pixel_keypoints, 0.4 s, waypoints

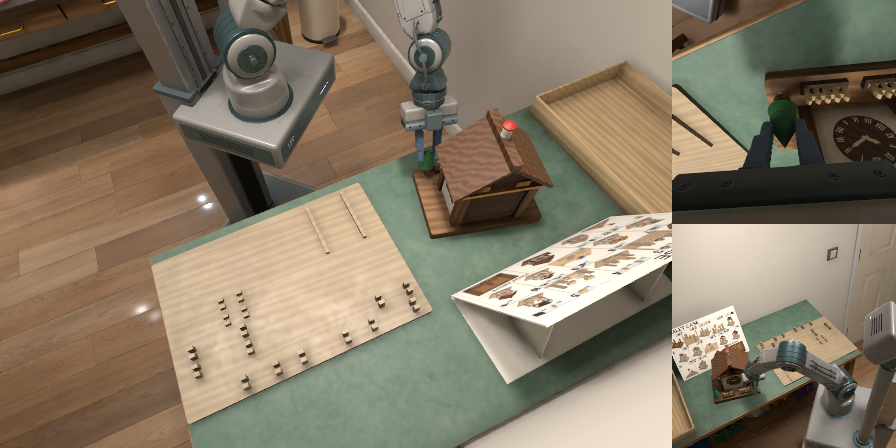R 208 -159 928, 12 78 61, 99 -16 1, 24. Base. Camera 841, -6 -49 -87

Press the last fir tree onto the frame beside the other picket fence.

R591321502586397502595396501 B500500500
